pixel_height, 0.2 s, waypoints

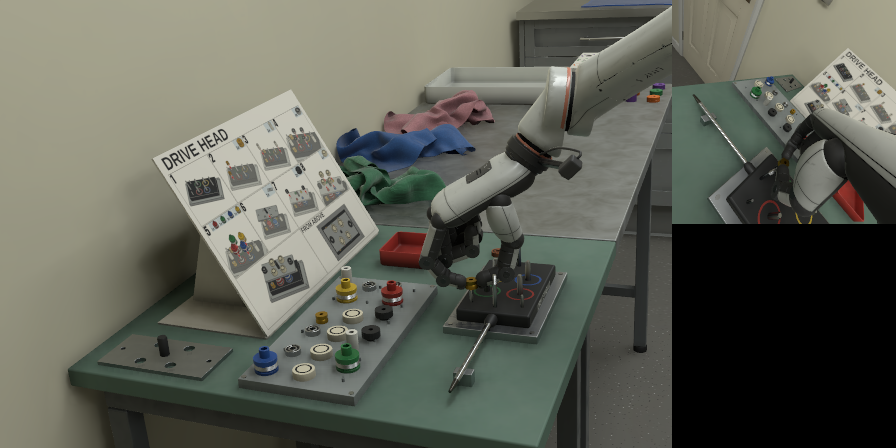R 141 547 1161, -2 100 1, -100 -3 8, 2, tips 24 49 154, 26 82 156, 9 64 89, -14 60 80, -31 59 72. Base. Camera 599, -3 35 94, 100 9 0

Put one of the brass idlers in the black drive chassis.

R469289049502500501498t500507497i501493496m500500500r500500500l501500501 B500500500
